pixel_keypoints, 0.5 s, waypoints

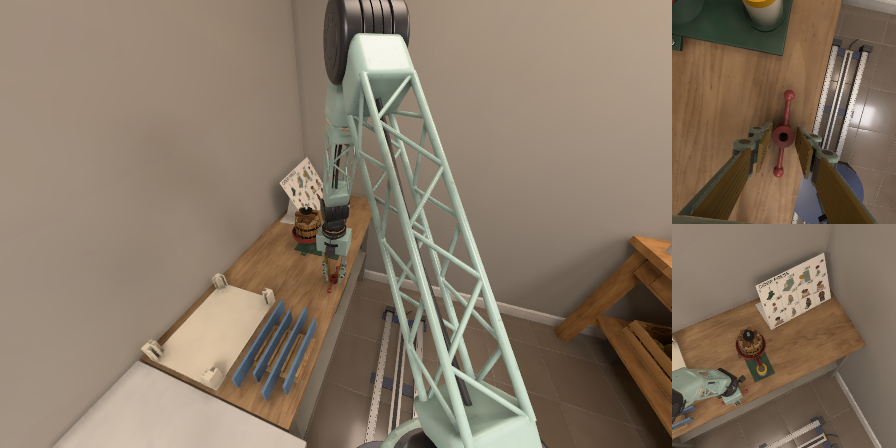R -8 223 972, -1 82 58, 96 17 -22, 41. Base. Head -20 36. Camera 1601, 0 -81 -58

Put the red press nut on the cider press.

R497545500494574496500576505 B500500500
